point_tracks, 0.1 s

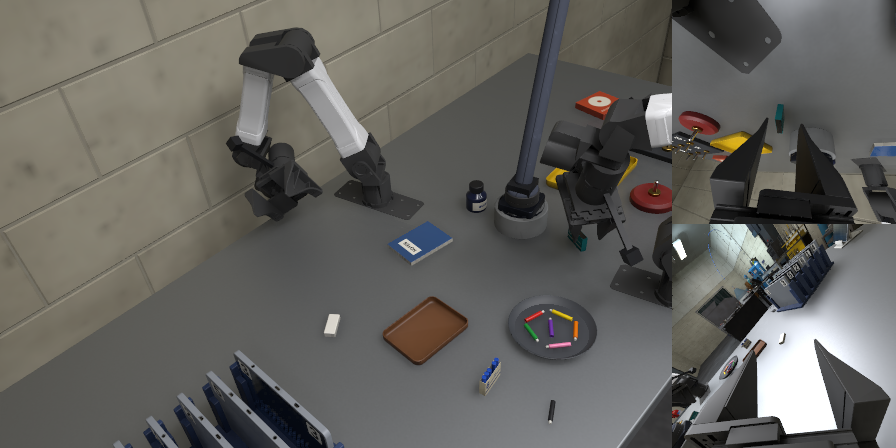R -124 -43 1166, 11 70 -70, -81 48 35, 75. L 441 21 1061, 14 42 90, -99 13 9, 40. Camera 792, -14 -77 -62
0: (268.3, 161.2, 1.250)
1: (289.8, 188.4, 1.149)
2: (251.8, 212.6, 1.182)
10: (604.3, 204.6, 0.954)
11: (569.1, 237.3, 1.064)
12: (604.3, 233.0, 1.058)

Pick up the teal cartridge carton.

10: (603.3, 203.9, 0.956)
11: (569.9, 233.3, 1.070)
12: (605.9, 231.5, 1.060)
